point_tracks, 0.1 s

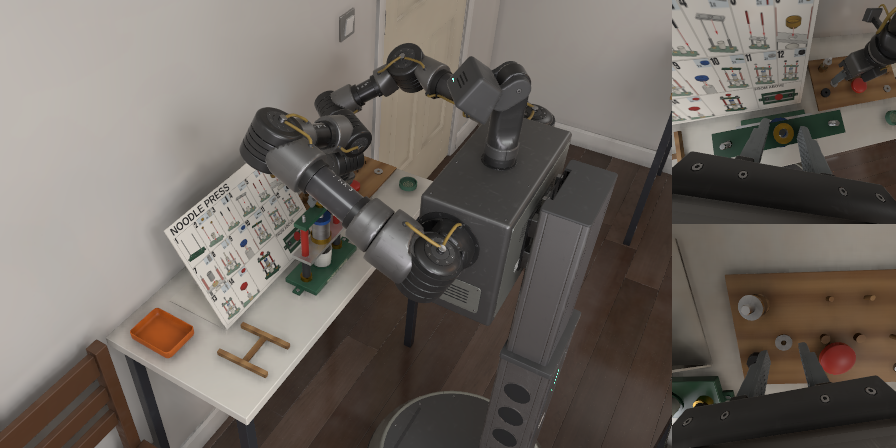R -18 -103 2042, 0 76 66, 35 -61 71, 40. L -41 -65 1725, -27 40 87, 81 -39 43, 40. Base. Camera 1322, -1 -75 -66
0: (328.8, 155.4, 1.963)
1: (325.5, 194.3, 2.020)
2: (332.6, 182.6, 2.063)
10: (331.8, 175.3, 1.620)
11: (328.6, 193.0, 1.738)
12: (309.1, 201.7, 1.712)
base: (0.000, 0.000, 0.000)

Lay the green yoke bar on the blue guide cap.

0: (329.3, 162.0, 1.976)
1: (326.0, 200.5, 2.034)
2: (333.1, 188.7, 2.076)
10: (332.6, 173.6, 1.613)
11: (329.4, 191.6, 1.730)
12: (309.8, 200.3, 1.704)
